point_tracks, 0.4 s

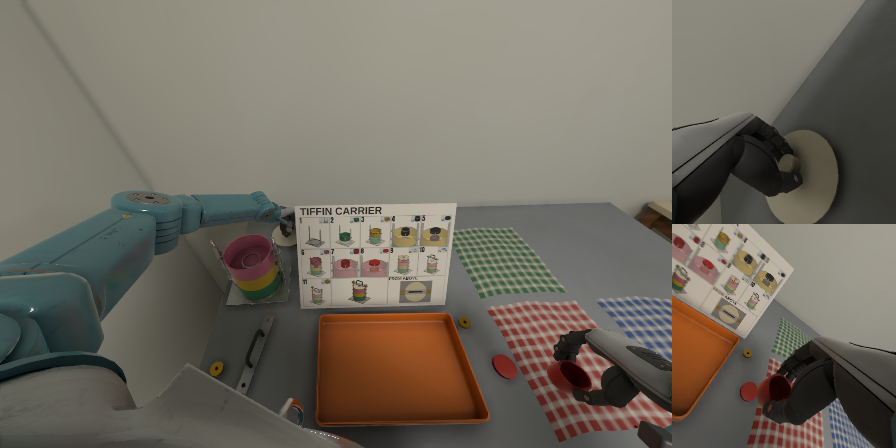R 386 242 366, 0 72 69, 22 -68 70, 37, tips 15 17 124, 21 69 125, 4 69 125. L -178 23 843, 0 72 69, -23 68 -70, 24, tips 15 -25 124, 21 -64 126, 4 -65 125. Base. Head 22 44. Camera 631, 0 -72 -70
0: (641.0, 346.3, 0.283)
1: (581.0, 392.2, 0.346)
2: (562.9, 352.5, 0.386)
3: (0.015, 0.017, 0.124)
4: (0.021, 0.069, 0.125)
5: (0.004, 0.069, 0.125)
10: (282.7, 204.4, 0.760)
11: (285.4, 233.3, 0.828)
12: (289.9, 225.1, 0.859)
13: (0.015, -0.025, 0.124)
14: (0.021, -0.064, 0.126)
15: (0.004, -0.065, 0.125)
base: (0.000, 0.000, 0.000)
head: (0.385, 0.769)

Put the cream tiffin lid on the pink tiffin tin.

0: (640.9, 346.1, 0.283)
1: (578.4, 386.6, 0.351)
2: (564.9, 357.0, 0.381)
3: (0.016, 0.032, 0.122)
4: (0.020, 0.060, 0.123)
5: (0.005, 0.063, 0.123)
10: (282.7, 204.6, 0.761)
11: (286.4, 231.7, 0.835)
12: (289.0, 227.0, 0.853)
13: (0.016, -0.039, 0.121)
14: (0.020, -0.058, 0.124)
15: (0.004, -0.059, 0.124)
